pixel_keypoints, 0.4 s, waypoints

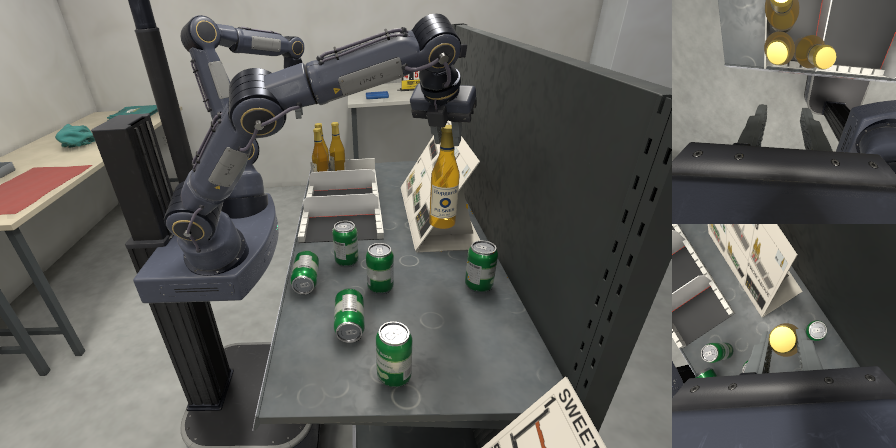R 230 -177 830, 31 52 80, 86 20 -47, 29. L -134 -404 1470, 7 86 50, -3 50 -87, 40. Base. Camera 652, -7 -86 -50

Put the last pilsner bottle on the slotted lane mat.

R603301500604369492614369508 L459283501462337501463331501 B499605501
